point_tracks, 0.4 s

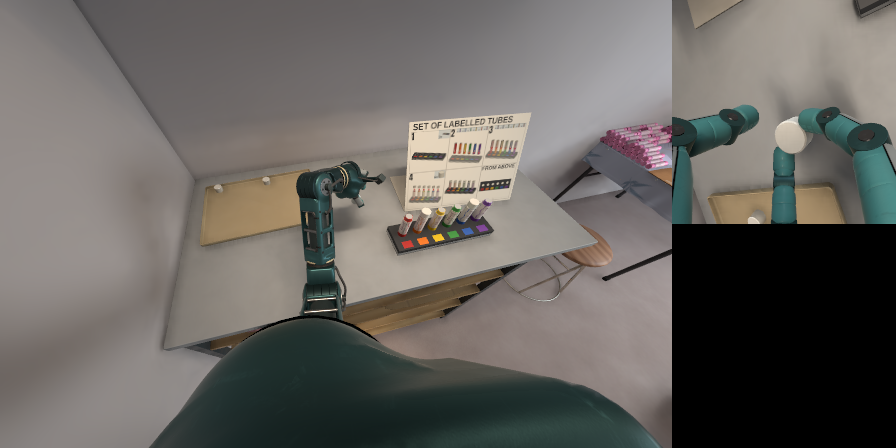R 66 -92 713, 32 21 92, -56 83 0, 34, tips 0 -31 152, 19 11 155, -19 11 155. Base. Head -18 53. Camera 641, 0 -59 -80
0: (345.3, 179.1, 0.602)
1: (360.4, 186.9, 0.713)
2: (351.0, 201.0, 0.713)
3: (0.000, -0.031, 0.152)
4: (0.019, 0.011, 0.155)
5: (-0.019, 0.011, 0.155)
base: (0.000, 0.000, 0.000)
head: (-0.321, 0.934)

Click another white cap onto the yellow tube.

0: (382.8, 176.4, 0.574)
1: (394.2, 188.7, 0.680)
2: (385.7, 198.6, 0.682)
4: (0.009, 0.005, 0.151)
5: (-0.009, 0.004, 0.150)
